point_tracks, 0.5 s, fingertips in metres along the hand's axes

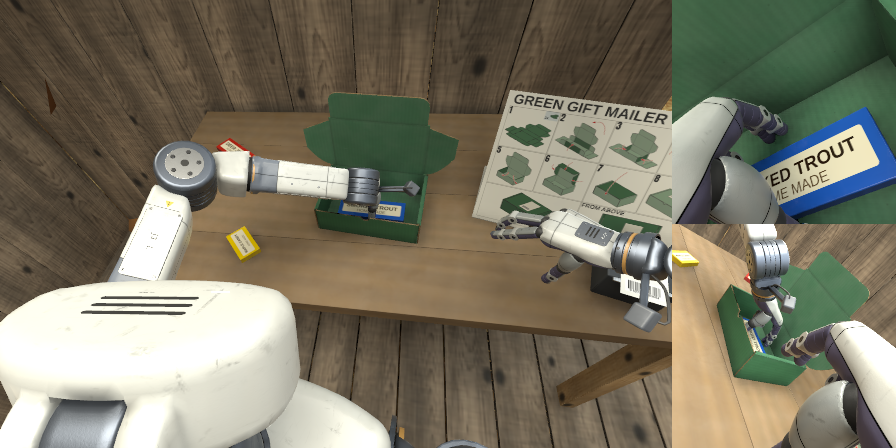R 326 52 612, -21 33 92, -69 -71 10, 96, tips 15 -10 124, 24 103 125, 6 103 125, -10 40 66, -22 40 59. L 93 -42 918, 10 59 80, -8 80 -59, 92, tips 15 7 125, 23 -100 126, 7 -100 125, -10 -40 63, -21 -39 58. Base. Camera 1533, -10 -60 -80
0: (581.9, 231.9, 0.502)
1: (548.0, 277.3, 0.607)
2: (498.2, 229.1, 0.618)
3 thumb: (0.015, -0.010, 0.124)
4 index: (0.024, 0.103, 0.125)
5 middle: (0.006, 0.103, 0.125)
6 ring: (-0.010, 0.040, 0.066)
7 little: (-0.022, 0.040, 0.059)
10: (369.8, 174.6, 0.822)
11: (370.3, 224.4, 0.885)
12: (371.3, 190.9, 0.951)
13 thumb: (0.015, 0.007, 0.125)
14 index: (0.023, -0.100, 0.126)
15 middle: (0.007, -0.100, 0.125)
16 ring: (-0.010, -0.040, 0.063)
17 little: (-0.021, -0.039, 0.058)
base: (0.000, 0.000, 0.000)

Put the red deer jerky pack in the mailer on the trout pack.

0: (581.9, 232.2, 0.502)
1: (548.0, 277.6, 0.607)
2: (498.2, 229.3, 0.618)
3 thumb: (0.016, -0.010, 0.123)
4 index: (0.024, 0.102, 0.125)
7 little: (-0.021, 0.039, 0.059)
10: (368.0, 165.7, 0.774)
11: (367.4, 216.1, 0.848)
12: (372.2, 179.4, 0.903)
13 thumb: (0.015, 0.006, 0.124)
14 index: (0.024, -0.099, 0.125)
15 middle: (0.006, -0.100, 0.125)
16 ring: (-0.010, -0.039, 0.065)
17 little: (-0.021, -0.039, 0.059)
